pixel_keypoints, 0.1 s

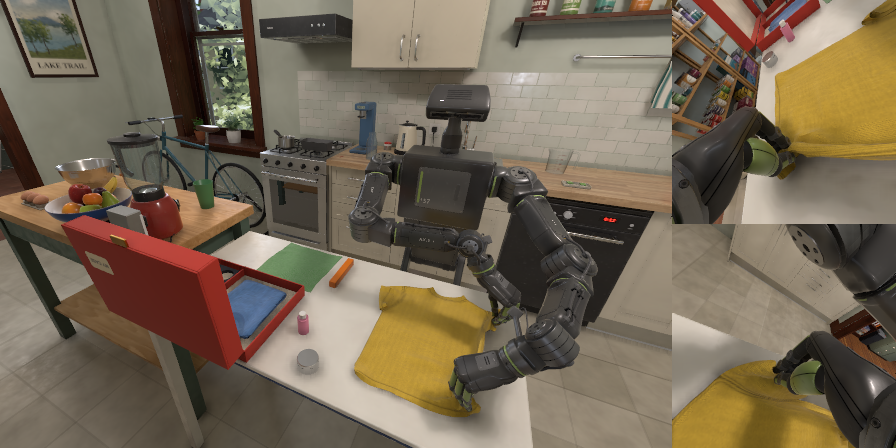R 444 250 824, 1 90 44, 77 27 -58, 0, tips 15 42 125, 23 53 126, 5 52 126, -13 47 122, -28 49 109. L 284 371 665, -4 89 46, 99 11 -12, 0, tips 16 -38 125, 22 -51 126, 5 -49 125, -13 -47 122, -27 -49 109. Base. Camera 1469, 1 -89 -45

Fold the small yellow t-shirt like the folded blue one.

R663574503651625502658629501t507546471i495471485m500486493r500500500l500500500 L636689504630746501620745501t506455472i496528485m500511493r500500500l500500500 B500500500
